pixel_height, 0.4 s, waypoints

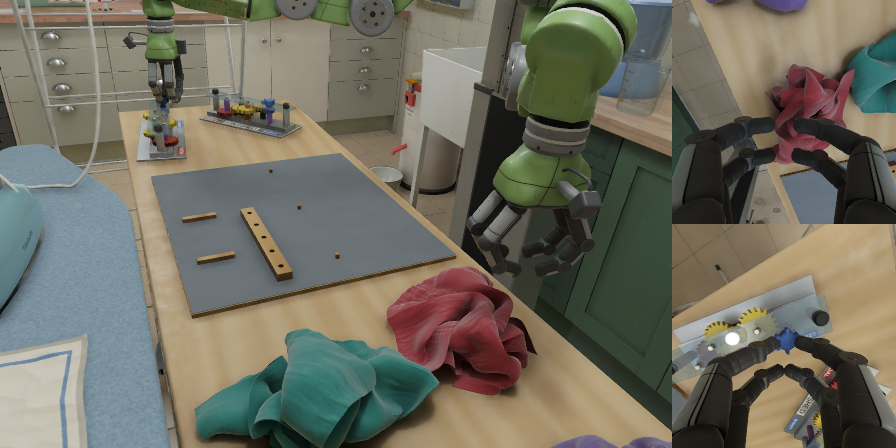R -390 364 1233, 0 100 0, 4 0 100, 16, tips 18 -13 145, 18 19 145, -18 7 145, -18 -7 145. L 229 330 494, 0 100 0, -100 0 -9, 17, tips 18 16 131, 18 -16 131, -18 -16 130, -18 16 130. Base. Camera 454, 2 49 87, 100 -4 0

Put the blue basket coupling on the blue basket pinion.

R168096089500500500527t500486501i500514502m500516501r500485501 L519267124500500500501t500500500i500501499m500500500r500500500 B500500500
